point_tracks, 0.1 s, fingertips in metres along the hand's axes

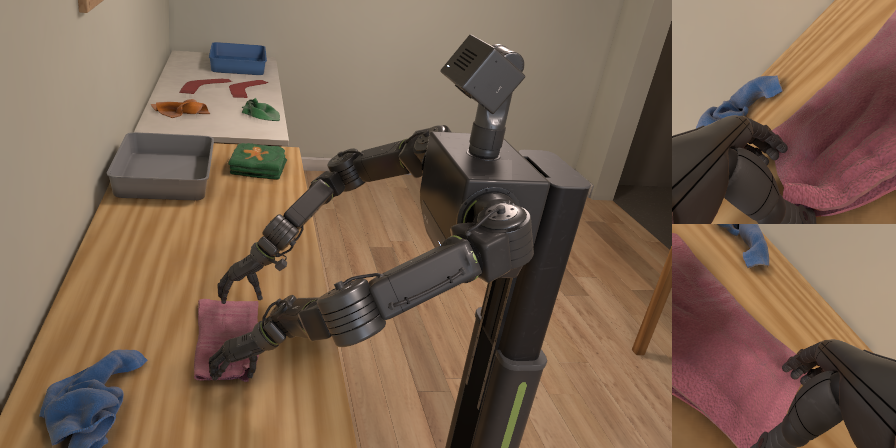R -239 186 1607, -6 89 46, -98 4 -21, 78, tips 12 -6 104, 18 84 105, 3 85 105, -11 85 102, -23 84 88. L -226 325 1400, -21 87 44, 97 16 16, 62, tips 13 -3 104, 18 -77 105, 3 -77 105, -11 -78 102, -23 -76 91. Base. Camera 964, 10 -89 -46
0: (240.3, 255.7, 1.552)
1: (260.1, 295.3, 1.618)
2: (220.9, 297.8, 1.597)
3 thumb: (0.012, -0.006, 0.104)
4 index: (0.018, 0.084, 0.105)
5 middle: (0.003, 0.085, 0.105)
6 ring: (-0.011, 0.085, 0.102)
7 little: (-0.023, 0.084, 0.088)
10: (240.5, 327.2, 1.347)
11: (251.0, 372.9, 1.407)
12: (213.9, 368.5, 1.393)
13 thumb: (0.013, -0.003, 0.104)
14 index: (0.018, -0.077, 0.105)
15 middle: (0.003, -0.077, 0.105)
16 ring: (-0.011, -0.078, 0.102)
17 little: (-0.023, -0.076, 0.091)
base: (0.000, 0.000, 0.000)

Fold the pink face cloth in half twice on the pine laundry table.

0: (240.2, 255.8, 1.552)
1: (259.9, 295.4, 1.617)
2: (220.8, 297.9, 1.597)
5 middle: (0.003, 0.084, 0.105)
10: (236.9, 328.2, 1.348)
11: (251.4, 373.7, 1.408)
12: (211.3, 370.3, 1.395)
13 thumb: (0.013, 0.001, 0.104)
14 index: (0.018, -0.079, 0.105)
15 middle: (0.003, -0.079, 0.105)
16 ring: (-0.011, -0.079, 0.102)
17 little: (-0.024, -0.080, 0.090)
